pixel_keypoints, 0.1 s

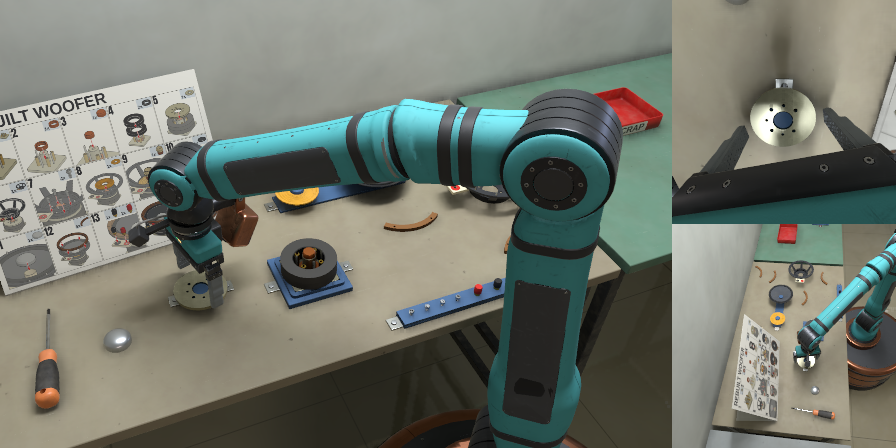R -234 96 1192, -3 75 66, -61 -54 58, 105. Camera 901, 3 -75 -66

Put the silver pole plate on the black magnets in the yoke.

R357512506
